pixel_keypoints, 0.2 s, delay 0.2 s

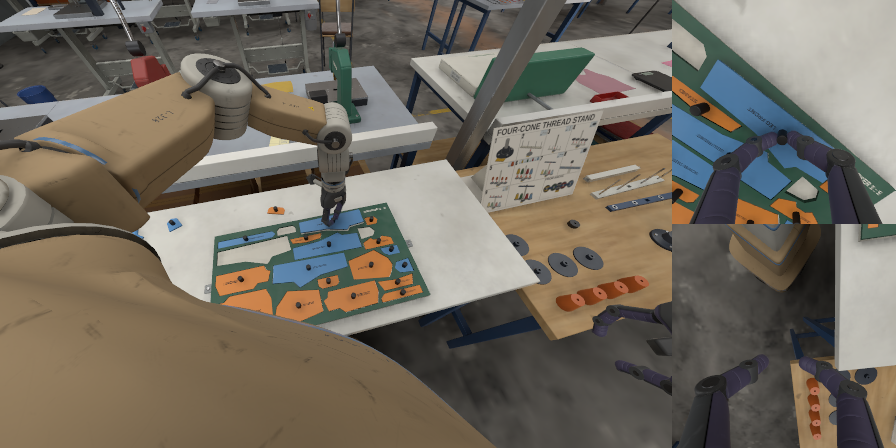R 462 205 371, 0 56 83, -8 -83 55, 34, tips 0 -26 146, 0 25 146. L -7 -17 696, 0 56 83, 55 -69 47, 7, tips 0 10 146, 0 -14 146. Base. Head 28 56. Camera 604, 0 -56 -83

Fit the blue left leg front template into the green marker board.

R868669500789714496762654503t500500500i500501500 L496454509498490505495496511t500490496i500516493 B500500500
